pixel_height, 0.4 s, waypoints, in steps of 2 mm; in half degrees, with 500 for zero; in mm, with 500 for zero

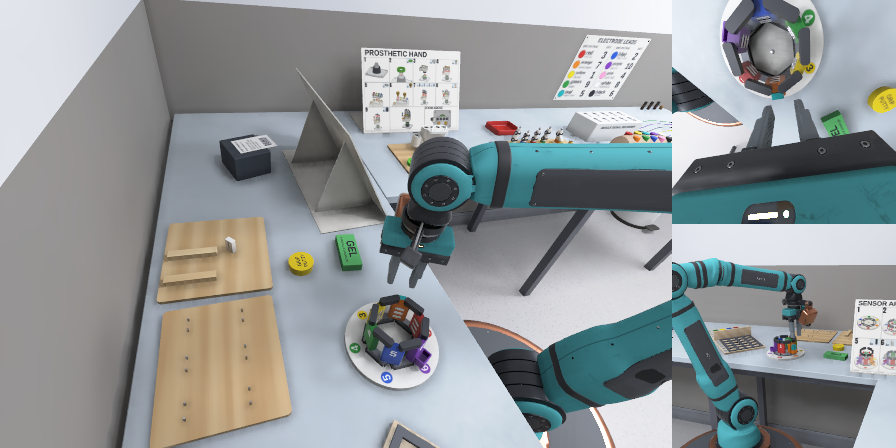R 169 464 403, -1 100 0, -99 -1 16, 29. Camera 1353, 7 65 76, 99 -10 0

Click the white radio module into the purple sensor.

R342256446500402499500
